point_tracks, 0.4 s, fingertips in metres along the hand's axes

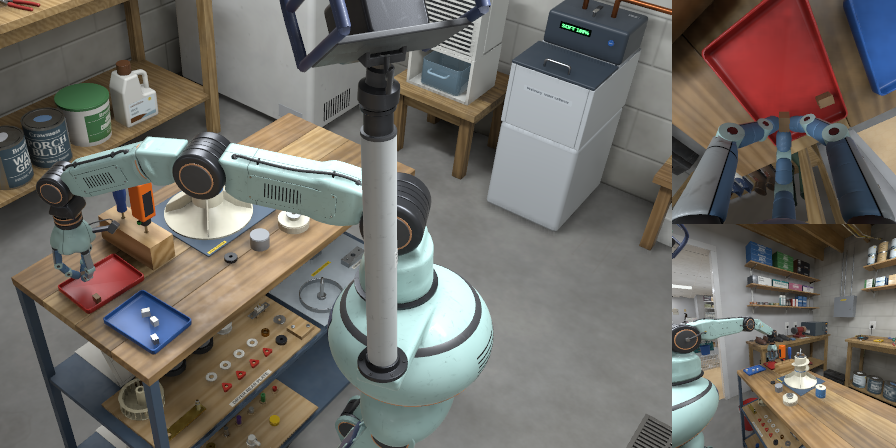R -582 112 1767, -3 78 62, -19 61 -77, 7, tips 0 -13 146, 11 7 146, -7 4 144. Base. Camera 2045, 3 -78 -63
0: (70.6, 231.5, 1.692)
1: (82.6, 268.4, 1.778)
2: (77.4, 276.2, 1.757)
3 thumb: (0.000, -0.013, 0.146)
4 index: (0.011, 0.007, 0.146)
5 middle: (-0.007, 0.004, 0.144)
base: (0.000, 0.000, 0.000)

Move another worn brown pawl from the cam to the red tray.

0: (73.7, 241.5, 1.708)
1: (84.8, 278.6, 1.790)
2: (81.0, 284.3, 1.775)
3 thumb: (0.000, -0.007, 0.143)
4 index: (0.006, 0.000, 0.142)
5 middle: (-0.005, 0.003, 0.143)
